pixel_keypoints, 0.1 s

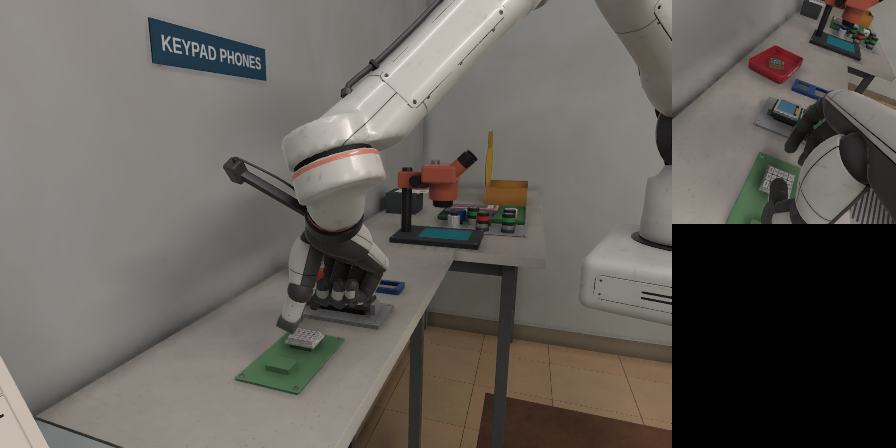R -44 134 644, -30 90 33, 39 -20 90, 24, tips 24 35 155, 24 98 157, 9 62 105, -14 58 93, -30 55 84. Base. Camera 1070, -2 -98 -21

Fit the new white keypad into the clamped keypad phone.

R492541496460659498473642493t500500500i500501500m500500500r500500500l500500501 B500500500
